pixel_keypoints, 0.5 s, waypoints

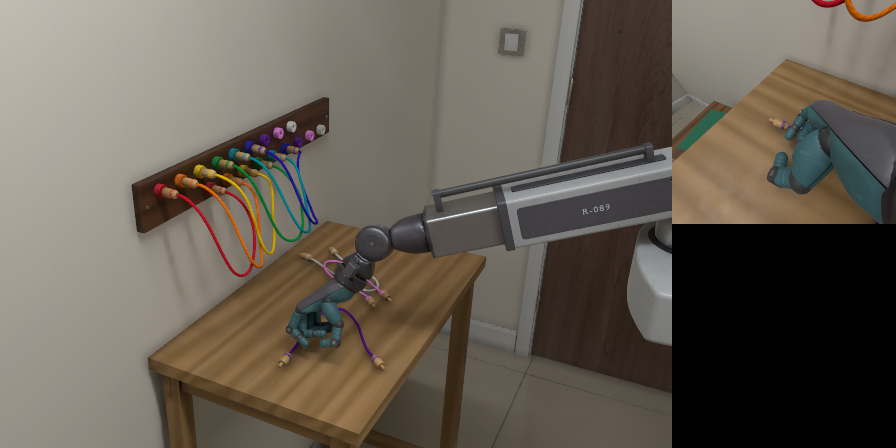R -40 235 1305, -2 100 -9, -93 2 36, 7, tips 17 29 103, 18 66 105, 6 36 86, -9 31 78, -18 32 70. Base. Camera 784, 1 -91 -42

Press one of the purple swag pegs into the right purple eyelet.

R450602506455699503440698505t500499501i500501501m500501501r500500500l500500501 B500500500
